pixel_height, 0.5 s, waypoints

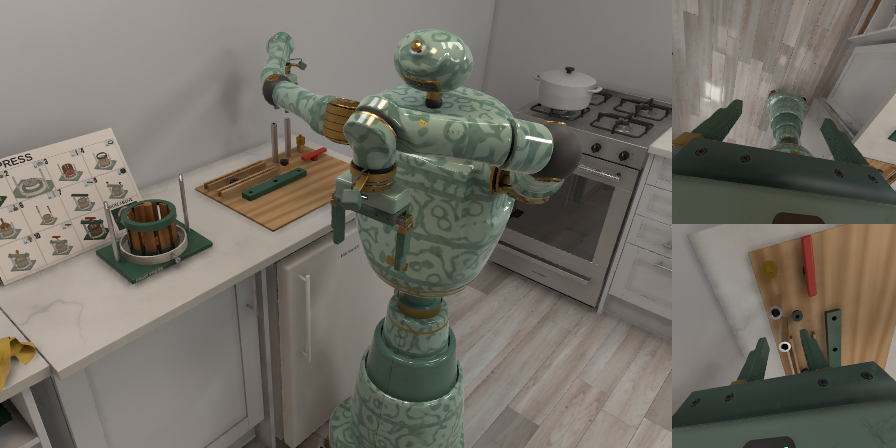R -174 685 1897, 1 100 -1, 75 -1 -67, 44. L 63 515 770, 0 100 0, -79 0 61, 110. Base. Camera 894, 1 52 85, 100 -2 0

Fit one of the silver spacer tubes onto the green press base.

R286109188501500501500 L368247379500500500500 B500500500
